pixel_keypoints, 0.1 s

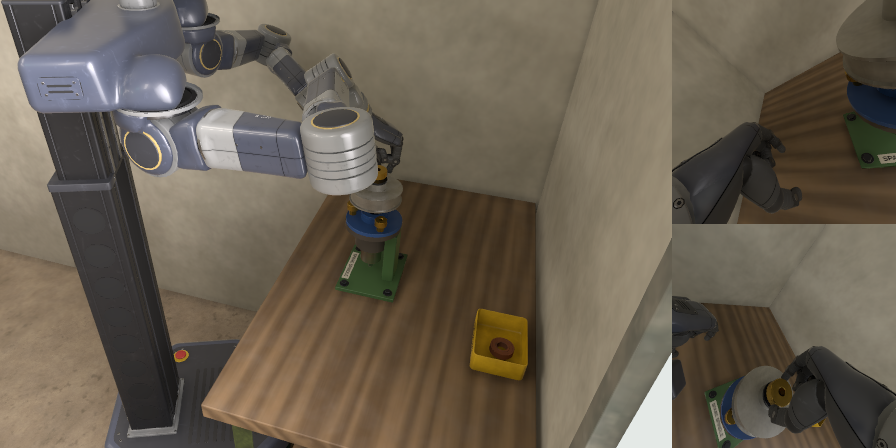R 86 -114 1091, -2 81 58, 95 -17 28, 24, tips 15 20 124, 15 73 125, 7 43 74, -9 40 66, -21 39 60. L 61 -115 1323, -2 80 60, -99 6 -11, 37, tips 15 -11 124, 15 -82 126, 6 -44 74, -10 -40 66, -21 -39 59. Base. Camera 821, 2 -81 -58

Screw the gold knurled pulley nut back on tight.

R544337500532419501549415499t500504500i500496500m500500500r500500499l500500500 L526366500514431500533429500t500500500i500499500m500500500r500500500l500500500
